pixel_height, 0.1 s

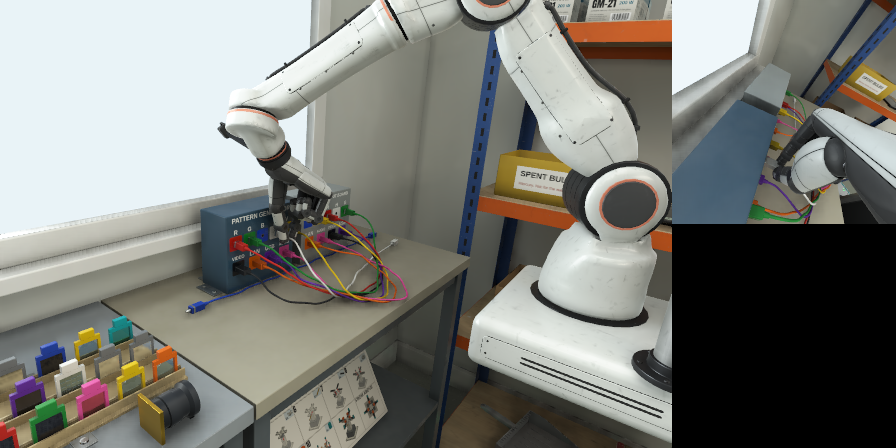R -84 311 909, -11 99 9, 72 1 69, 0, tips 20 54 177, 23 76 179, 9 62 92, -14 59 81, -31 59 74. Base. Camera 427, 2 30 95, 100 -6 0

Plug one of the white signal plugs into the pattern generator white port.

R287231119500503500500t503516495i503484495m500501498r499501499l500500499
